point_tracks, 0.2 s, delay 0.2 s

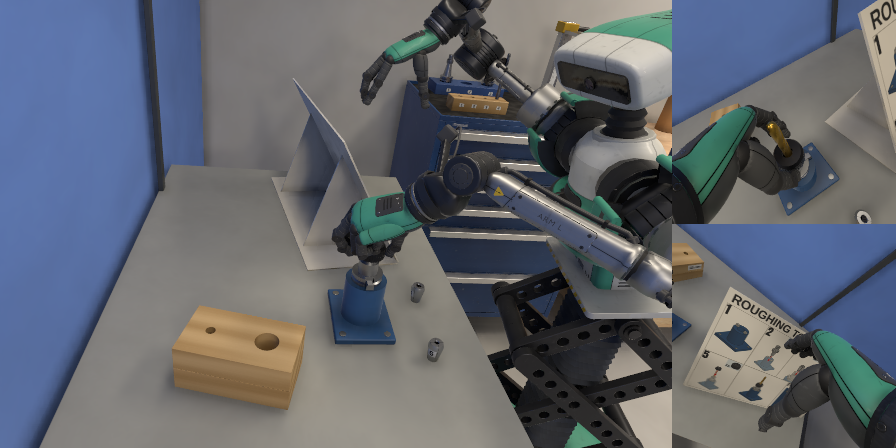R 119 -242 934, -12 86 50, -99 -4 -16, 96, tips 15 -12 123, 21 106 124, 4 106 125, -13 107 122, -28 104 102. L 53 37 744, -6 63 77, 99 12 -1, 46, tips 14 -15 124, 24 -77 125, 7 -76 126, -10 -41 62, -22 -40 56. Base. Camera 1392, 11 -86 -50
0: (407.1, 35.1, 0.874)
1: (423.8, 102.1, 0.943)
2: (366.6, 97.3, 0.924)
3: (0.015, -0.012, 0.123)
4: (0.021, 0.106, 0.124)
5: (0.004, 0.106, 0.125)
6: (-0.013, 0.107, 0.122)
7: (-0.028, 0.104, 0.102)
10: (379.0, 194.5, 0.651)
11: (389.7, 248.9, 0.744)
12: (347.6, 243.9, 0.745)
13: (0.014, -0.015, 0.124)
14: (0.024, -0.077, 0.125)
15: (0.007, -0.076, 0.126)
16: (-0.010, -0.041, 0.062)
17: (-0.022, -0.040, 0.056)
base: (0.000, 0.000, 0.000)

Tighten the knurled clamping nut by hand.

0: (406.9, 35.2, 0.874)
1: (423.5, 102.1, 0.943)
2: (366.4, 97.3, 0.925)
10: (401.9, 192.6, 0.663)
11: (381.4, 239.9, 0.764)
12: (353.8, 252.2, 0.724)
13: (0.015, -0.018, 0.124)
16: (-0.010, -0.040, 0.065)
17: (-0.022, -0.040, 0.058)
